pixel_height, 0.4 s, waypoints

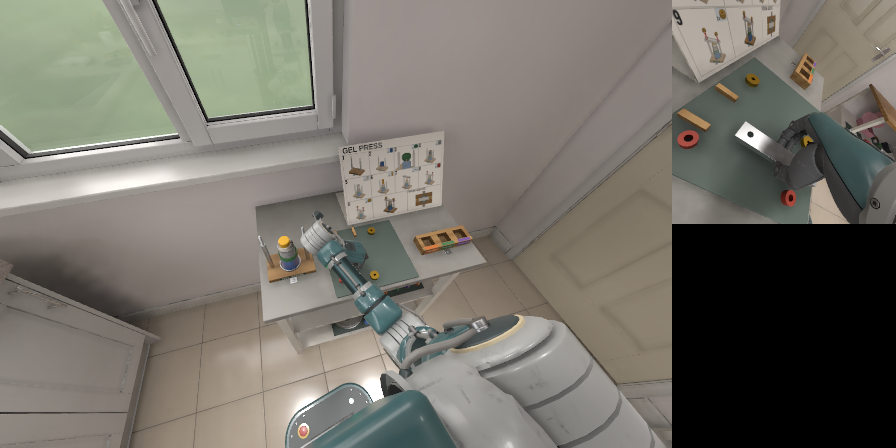R 49 697 397, 0 100 0, 97 0 25, 22, tips 16 30 123, 23 67 125, 6 67 124, -10 40 61, -21 40 55. Base. Head -26 51. Camera 736, 0 78 63, 100 0 0

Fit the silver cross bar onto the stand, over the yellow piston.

R350256070500500500485t502525491i499486496m500487496r500501496l500500497 B500500500 E500500
